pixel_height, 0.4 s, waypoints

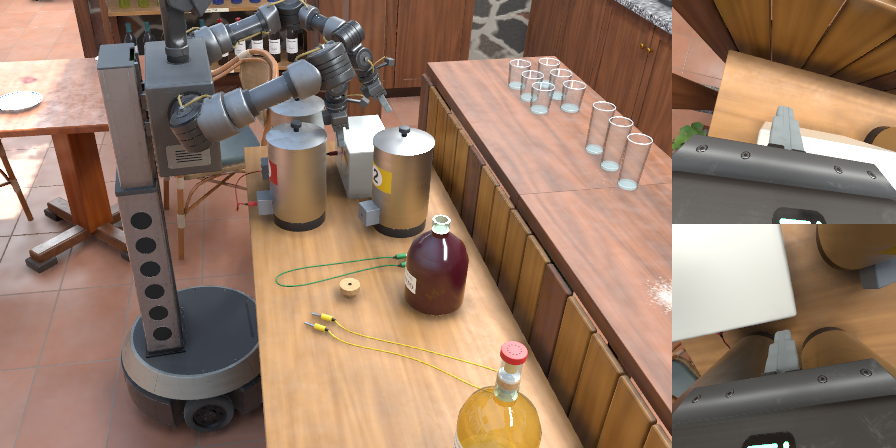R 17 983 1906, 11 99 7, 17 5 -98, 0. L 175 976 2144, 49 87 8, 17 0 -99, 0. Base. Camera 1180, 0 56 83, 100 0 0

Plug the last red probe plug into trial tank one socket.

R341151165 L388116171500499500500
